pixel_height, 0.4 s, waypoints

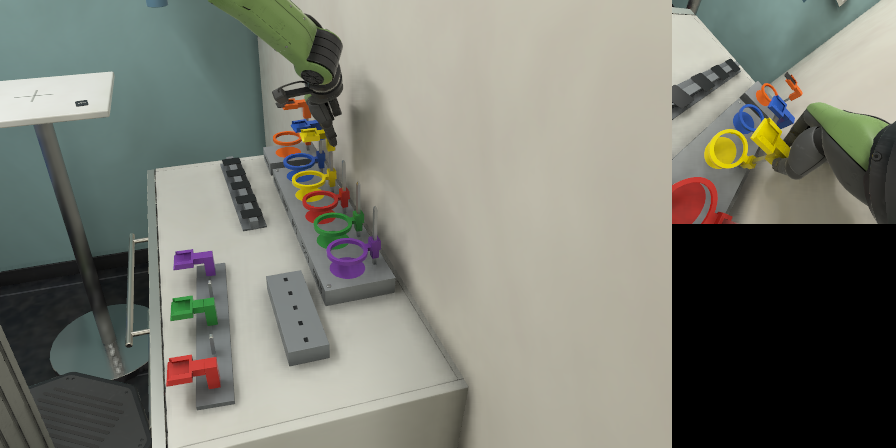R -11 446 1009, 30 95 10, -26 -2 97, 5, tips 17 32 124, 16 59 126, 6 45 63, -10 43 56. Base. Camera 602, 0 54 84, 100 0 0

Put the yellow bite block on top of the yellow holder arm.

R330146133500500501495t505519494i504480492m500500500r500500500 B500500500
